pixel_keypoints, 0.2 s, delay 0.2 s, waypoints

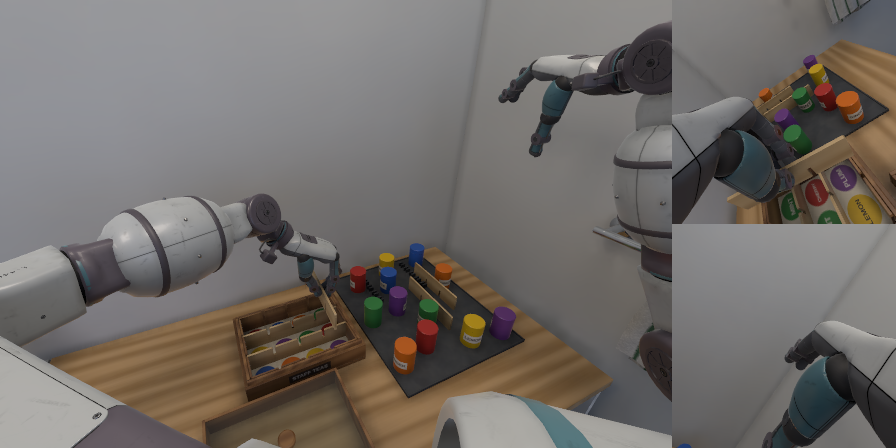R 374 -208 620, -5 45 89, -12 -89 44, 119, tips 21 -14 152, 30 130 154, 6 130 155. L -35 157 753, 7 87 50, -92 25 -31, 0, tips 21 -49 153, 35 -68 155, 9 -69 154. Base. Camera 663, -3 -88 -48

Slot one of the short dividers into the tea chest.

R726262501698384498671308501t500500500i500500500m500500500 L433554455438619458446614459t502479492i497511496m499509496 B500500499
